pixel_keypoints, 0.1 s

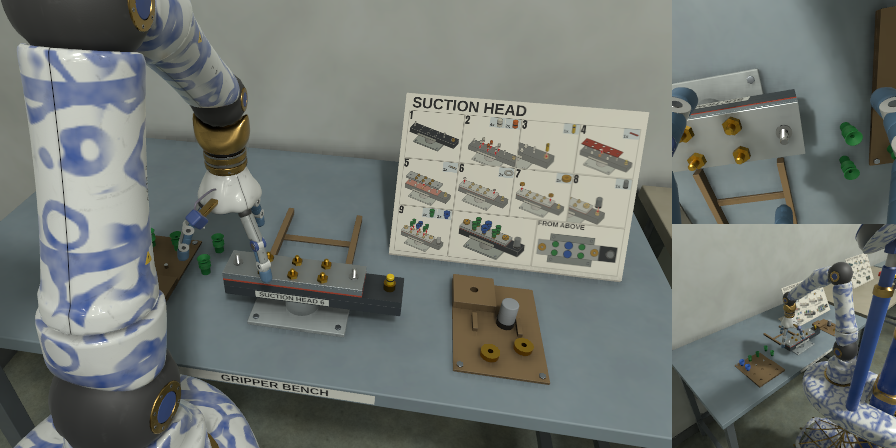R -158 38 839, -2 81 59, -65 -46 61, 142, tips 0 -82 147, 71 41 146, -70 41 147. Base. Camera 1494, 1 -81 -59

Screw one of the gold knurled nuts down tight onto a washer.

R395437498431572499376499498t500504500i497499500m502499500
